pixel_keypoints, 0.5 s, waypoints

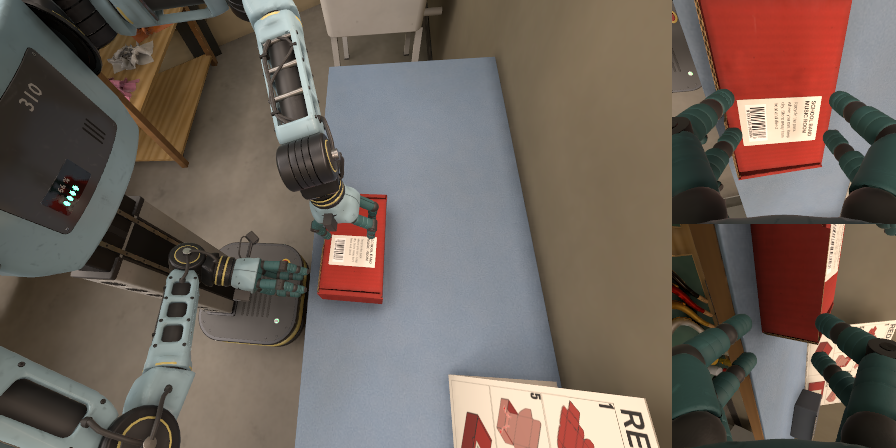R -80 124 649, 96 20 21, 27 -33 -90, 49, tips 19 -33 131, 19 33 131, -19 32 131, -19 -33 131. L 27 4 609, 30 39 87, 95 -2 -32, 74, tips 19 43 129, 19 -47 132, -19 -46 132, -19 43 129. Base. Camera 682, -12 -39 -91

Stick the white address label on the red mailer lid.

R388641407446655438455654426t500500500i500500500m500500500r500500500 L496392489536445493493448490t500500500i500504497m500503497r500500500 B500500500
